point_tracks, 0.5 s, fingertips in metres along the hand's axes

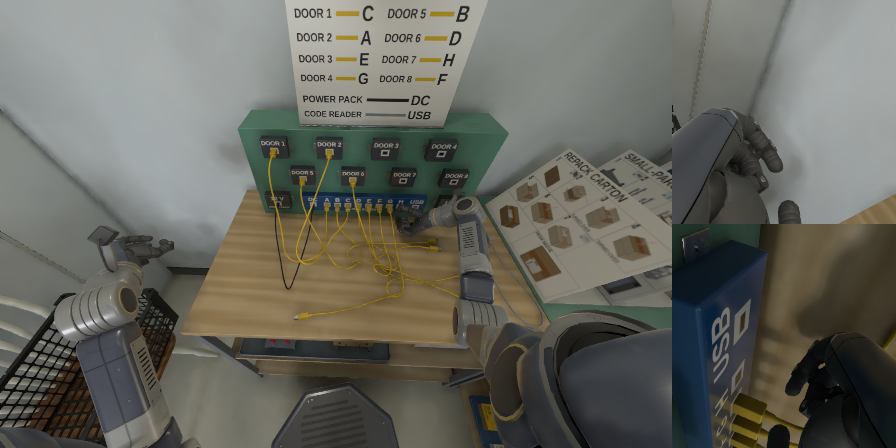R 207 -34 794, -88 -31 36, 9 64 76, 15, tips 17 26 106, 17 68 108, 7 43 74, -10 40 66, -21 39 59. L -424 37 540, 17 -27 95, 97 18 -13, 15, tips 17 -26 107, 17 -68 108, 7 -44 74, -10 -40 66, -21 -39 59. Base. Head -9 48. Camera 648, 0 -67 -74
0: (428.1, 223.9, 0.751)
1: (393.8, 210.1, 0.781)
2: (392.8, 216.6, 0.807)
3 thumb: (0.017, 0.026, 0.106)
4 index: (0.017, 0.068, 0.108)
5 middle: (0.007, 0.043, 0.074)
6 ring: (-0.010, 0.040, 0.066)
7 little: (-0.021, 0.039, 0.059)
10: (101.6, 259.5, 0.426)
11: (165.7, 239.9, 0.538)
12: (153.1, 237.1, 0.542)
13 thumb: (0.017, -0.026, 0.107)
14 index: (0.017, -0.068, 0.108)
15 middle: (0.007, -0.044, 0.074)
16 ring: (-0.010, -0.040, 0.066)
17 little: (-0.021, -0.039, 0.059)
base: (0.000, 0.000, 0.000)
head: (-0.164, 0.834)

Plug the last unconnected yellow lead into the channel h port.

0: (448.5, 221.3, 0.693)
1: (408.1, 226.9, 0.741)
2: (410.2, 227.7, 0.765)
3 thumb: (0.018, 0.029, 0.106)
4 index: (0.018, 0.064, 0.108)
5 middle: (0.007, 0.043, 0.073)
7 little: (-0.021, 0.039, 0.060)
10: (101.7, 259.5, 0.426)
11: (165.8, 239.9, 0.538)
12: (153.1, 237.1, 0.542)
13 thumb: (0.017, -0.026, 0.106)
16 ring: (-0.010, -0.040, 0.065)
head: (-0.167, 0.834)
